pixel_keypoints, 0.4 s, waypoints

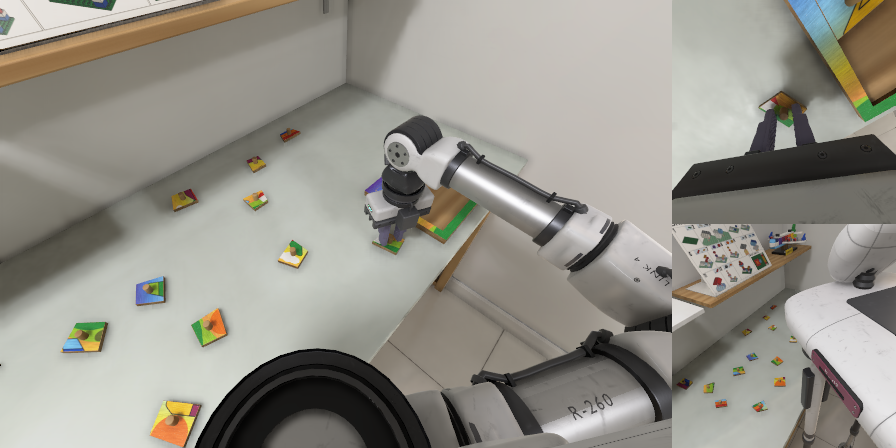R 112 26 600, 0 63 77, 94 -26 21, 23. Base. Camera 507, 0 -63 -77

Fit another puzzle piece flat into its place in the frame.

R563457502549520506558517498 B500500500
